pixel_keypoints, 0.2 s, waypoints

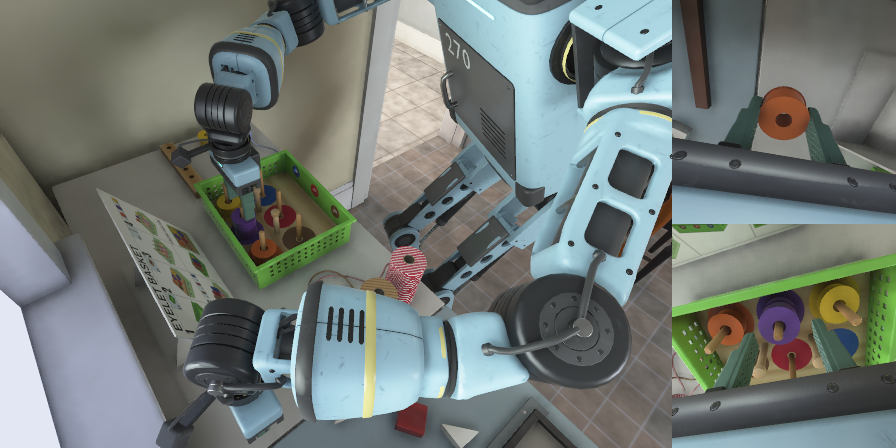R -189 -42 746, -6 67 74, -59 -62 51, 60. L -117 258 525, -6 67 74, -59 -62 52, 47. Base. Camera 1327, 6 -66 -75

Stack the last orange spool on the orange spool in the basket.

R389362503408457501389421505 L436722494432741494454800499 B500500500
